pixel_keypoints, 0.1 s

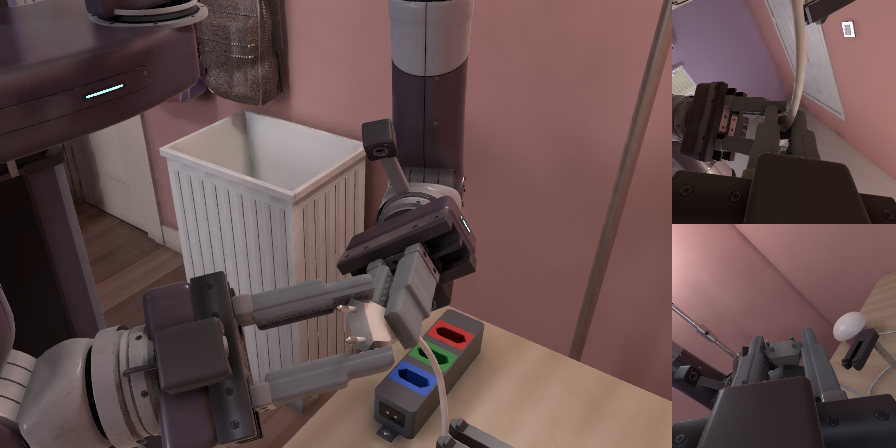R 16 62 372, 97 -23 9, 25 90 -35, 34. L 34 67 399, -24 45 -86, 82 -38 -43, 13. Camera 506, 0 -85 -53

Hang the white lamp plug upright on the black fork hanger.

R331725501516599496535702505 L575522499592629483511672514
